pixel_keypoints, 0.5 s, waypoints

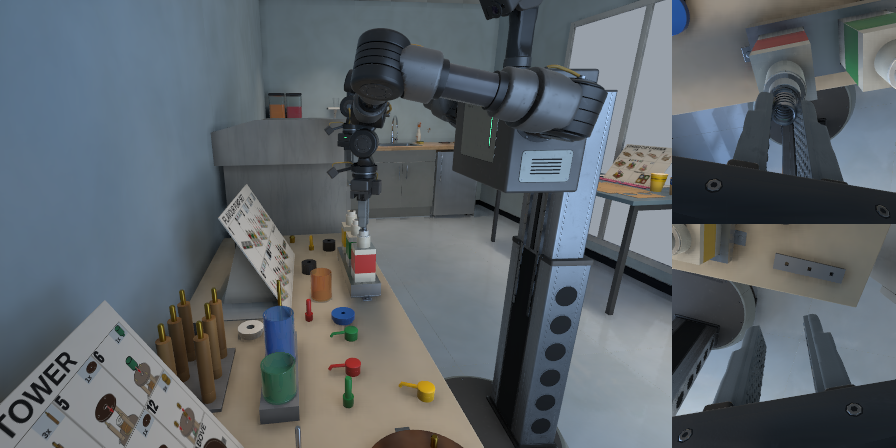R 54 -201 1295, 0 96 29, -54 -24 81, 30. L 75 -8 982, 1 96 29, 29 -28 91, 18. Base. Camera 486, -1 -96 -29

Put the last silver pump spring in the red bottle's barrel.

R514364500518416500510414500 L527435504528497500525502508 B500500500
